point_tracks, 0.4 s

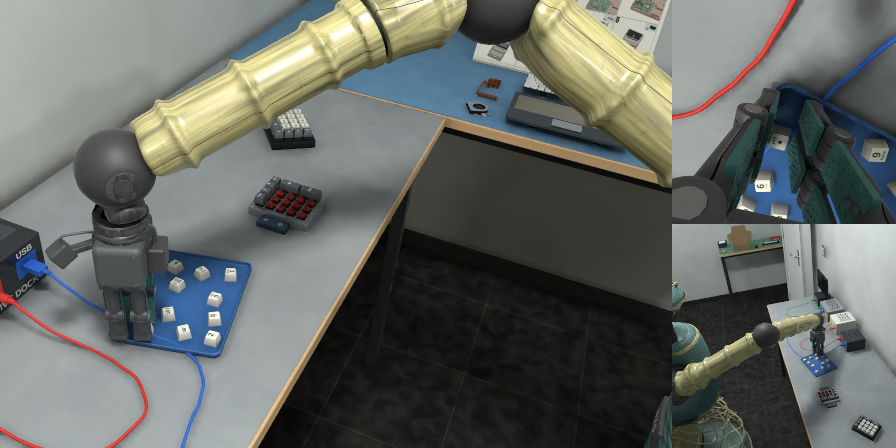R -263 124 868, -10 80 59, -6 -60 80, 20. Camera 670, 10 -80 -60
0: (123.7, 246.5, 0.797)
1: (128.8, 330.0, 0.852)
2: (134.7, 307.8, 0.884)

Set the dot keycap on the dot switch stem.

0: (123.6, 244.8, 0.795)
1: (129.5, 325.7, 0.854)
2: (133.9, 309.0, 0.879)
